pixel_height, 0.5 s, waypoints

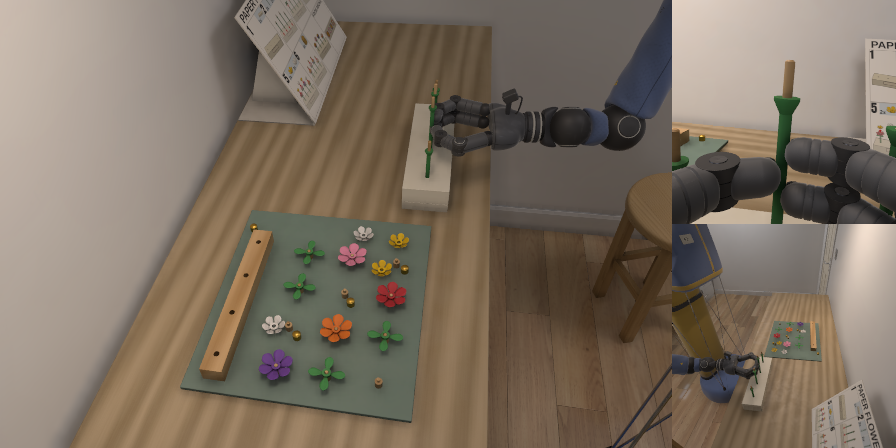R 147 696 947, -100 0 8, 8 0 100, 1, tips 0 -14 158, 15 10 160, -15 9 160. Base. Camera 817, -4 71 70, 100 6 0

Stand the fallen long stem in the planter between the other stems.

R430131109500500500499t500502498i500499499m500496498 B500501500
